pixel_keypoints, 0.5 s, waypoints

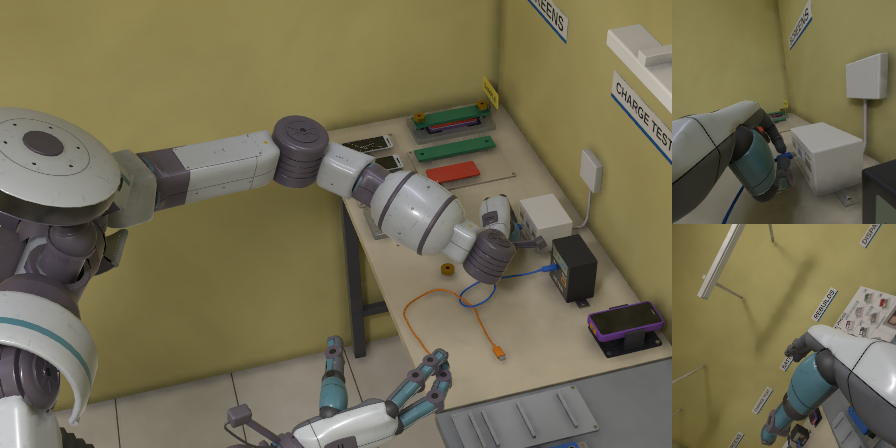R 65 172 1349, 33 -67 67, 93 12 -34, 119, tips 21 -14 152, 30 130 154, 6 130 155. L 386 9 2256, 44 25 87, 25 89 -38, 2, tips 26 -41 133, 28 -71 136, 9 -56 79. Base. Camera 1483, -7 -78 -63

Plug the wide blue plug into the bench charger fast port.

R520803500499681500600707500 L659496492673523494669515493t499496500i500504499m500501514 B500499500
